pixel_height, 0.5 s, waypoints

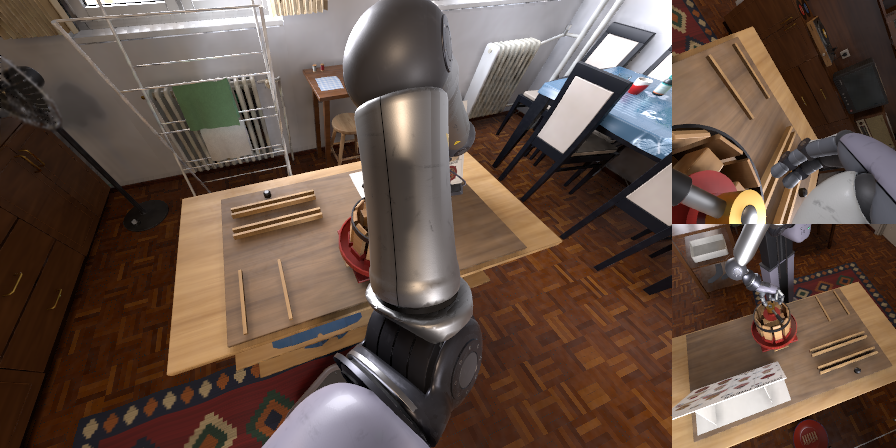R 118 430 403, -6 98 21, -98 -2 -20, 44, tips 13 11 104, 20 66 105, 5 69 105, -9 35 48. Base. Head -46 53. Camera 684, 0 80 60, 100 0 0

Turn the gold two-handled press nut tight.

R361194251474455498503t500498500i500503500m501500500r500499506 B500500500
